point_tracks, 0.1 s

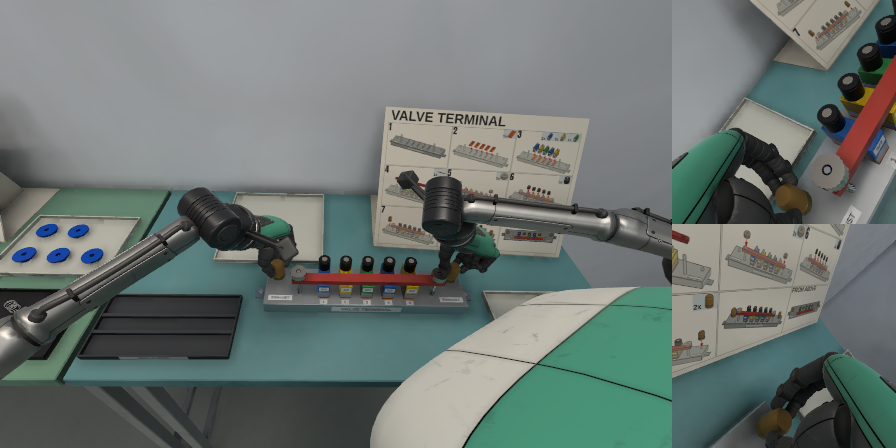R 224 83 613, -4 74 68, 90 -26 34, 17, tips 15 32 124, 23 63 125, 6 64 125, -9 41 57, -22 41 52. L -111 78 603, -5 74 68, -43 59 -68, 17, tips 14 -31 124, 24 -63 125, 5 -62 124, -10 -43 56, -22 -42 51. Base. Camera 535, 4 -73 -68
0: (473.1, 219.5, 0.532)
1: (444.5, 269.2, 0.607)
2: (459.6, 263.2, 0.620)
3: (0.015, 0.032, 0.124)
4: (0.023, 0.063, 0.125)
5: (0.006, 0.064, 0.125)
6: (-0.009, 0.041, 0.057)
7: (-0.022, 0.041, 0.052)
10: (270.7, 216.5, 0.522)
11: (270.6, 271.2, 0.591)
12: (281.5, 257.9, 0.616)
13: (0.014, -0.031, 0.124)
14: (0.024, -0.063, 0.125)
15: (0.005, -0.062, 0.124)
16: (-0.010, -0.043, 0.056)
17: (-0.022, -0.042, 0.051)
base: (0.000, 0.000, 0.000)

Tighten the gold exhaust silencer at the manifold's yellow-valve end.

0: (473.9, 218.8, 0.531)
1: (446.8, 265.8, 0.611)
2: (458.6, 266.2, 0.612)
3: (0.018, 0.047, 0.119)
4: (0.022, 0.054, 0.122)
5: (0.006, 0.057, 0.122)
6: (-0.011, 0.042, 0.056)
7: (-0.022, 0.042, 0.052)
10: (272.5, 216.1, 0.522)
11: (273.0, 267.1, 0.597)
12: (282.9, 261.7, 0.608)
13: (0.017, -0.044, 0.120)
14: (0.022, -0.056, 0.123)
15: (0.006, -0.056, 0.122)
16: (-0.010, -0.043, 0.055)
